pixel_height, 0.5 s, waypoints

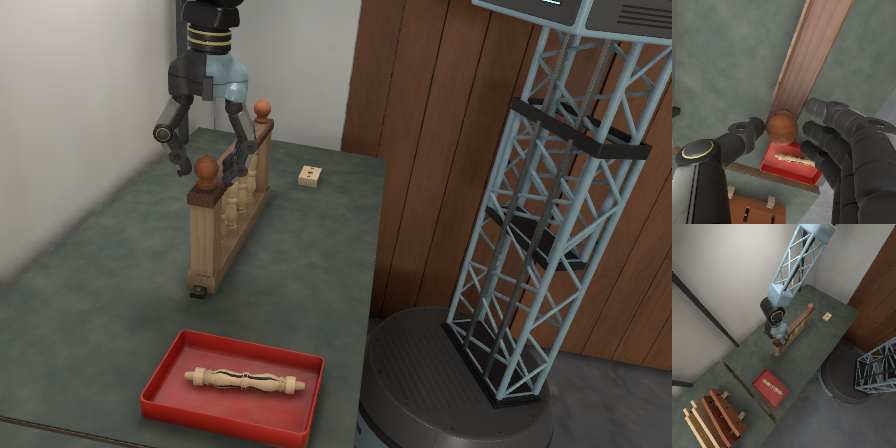R -162 336 752, -1 100 0, 98 1 18, 46, tips 0 -36 176, 30 33 178, 0 34 178, -30 33 178. Camera 571, 6 49 87, 99 -13 0

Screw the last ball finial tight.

R206162235500510500472t500523494i500488498m500486497r500487498
